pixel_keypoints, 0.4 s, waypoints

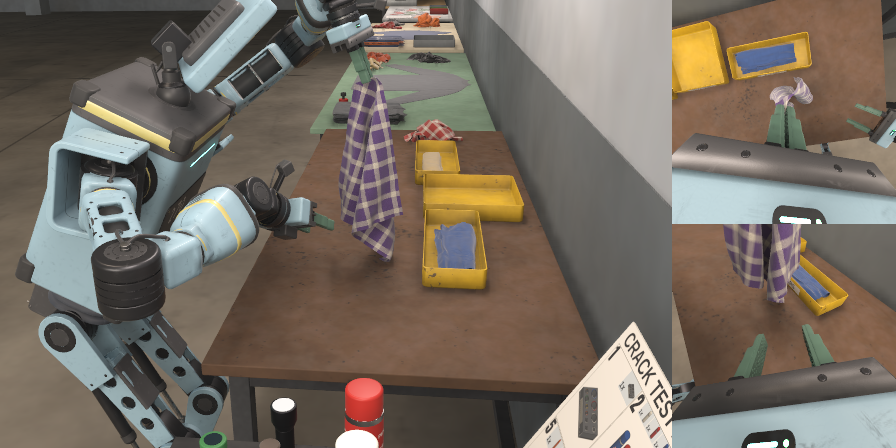R -39 4 1413, 58 22 78, 81 -8 -58, 50. L 66 -319 1513, 36 88 30, -49 45 -75, 2. Base. Camera 701, -1 -93 -37

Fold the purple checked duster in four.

L510199500528281502530278498 B500500500
